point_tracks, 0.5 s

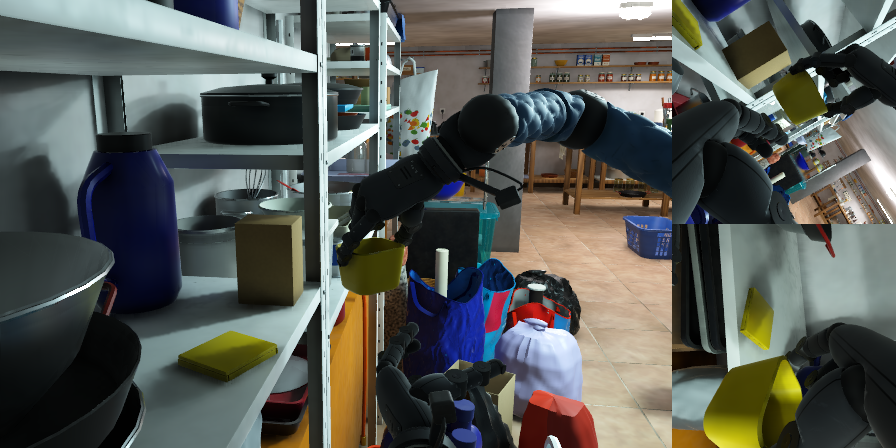R 45 32 776, -29 69 66, -88 8 -47, 48, tips 18 2 124, 27 89 125, 6 45 63, -14 42 56. L 125 145 645, 69 -33 65, 72 15 -68, 92, tips 17 8 123, 29 -101 125, 6 -101 125, -13 -40 66. Camera 321, -1 -98 -22
0: (400.7, 180.4, 0.697)
1: (389.5, 244.4, 0.792)
2: (346.1, 249.3, 0.760)
3: (0.018, 0.002, 0.124)
4: (0.027, 0.089, 0.125)
5: (0.006, 0.045, 0.063)
6: (-0.014, 0.042, 0.056)
10: (378.9, 411.0, 0.567)
11: (492.7, 369.0, 0.607)
12: (407.0, 338.7, 0.684)
13: (0.017, 0.008, 0.123)
14: (0.029, -0.101, 0.125)
15: (0.006, -0.101, 0.125)
16: (-0.013, -0.040, 0.066)

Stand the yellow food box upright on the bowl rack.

0: (304.8, 192.9, 0.720)
1: (303.3, 253.8, 0.813)
2: (267.1, 256.9, 0.791)
3: (0.023, 0.038, 0.120)
4: (0.024, 0.051, 0.118)
6: (-0.013, 0.042, 0.056)
10: (378.5, 410.9, 0.567)
11: (492.7, 368.9, 0.606)
12: (406.5, 338.4, 0.683)
13: (0.017, 0.007, 0.124)
14: (0.028, -0.101, 0.125)
16: (-0.013, -0.040, 0.067)
